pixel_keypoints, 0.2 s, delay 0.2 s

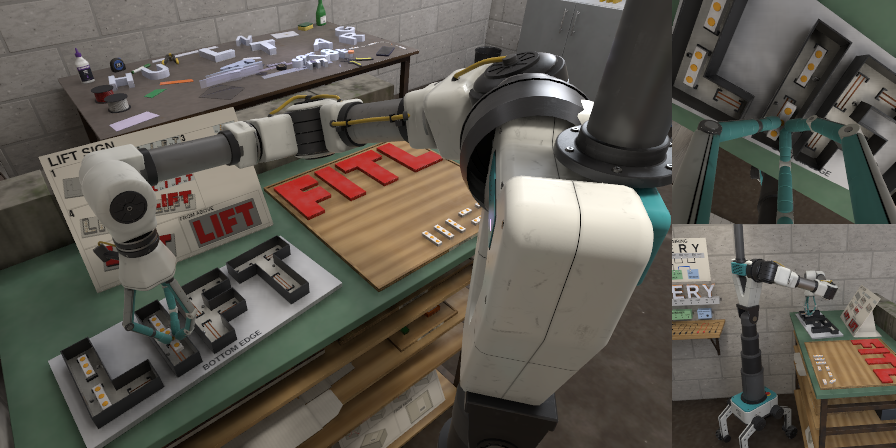R -284 193 790, 3 79 61, 74 -43 52, 5, tips 0 -11 198, 4 5 198, -6 5 198. Base. Camera 1549, -3 -80 -60

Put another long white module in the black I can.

R321606518337678520347670516t500507498i494494497m504495498 B500500500
